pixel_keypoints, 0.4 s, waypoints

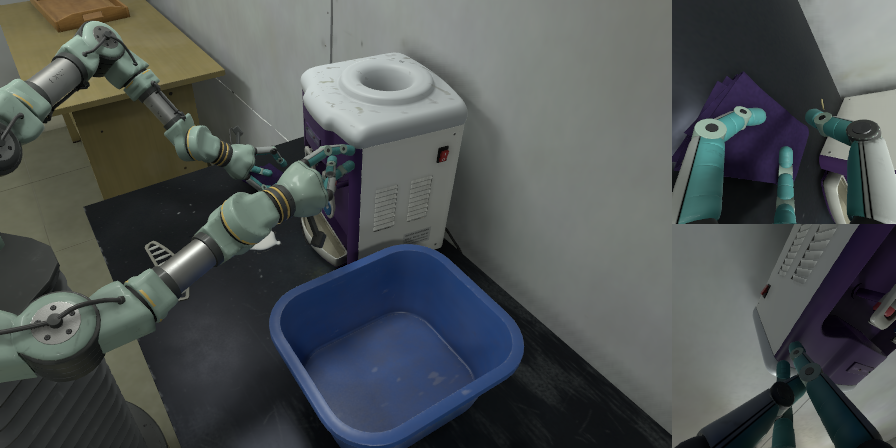R 24 -103 924, 72 -43 55, -70 -47 54, 31, tips 0 34 130, 9 10 155, -20 11 153. L -161 -130 1373, 71 24 66, 56 -77 -32, 53, tips 0 36 147, 30 -14 146, -31 -15 146. Camera 833, 0 -76 -66

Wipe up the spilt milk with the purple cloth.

R462453501525422500501402503t500500500i505503501m497502503 L400402500446405499430442501i501494501m500494500
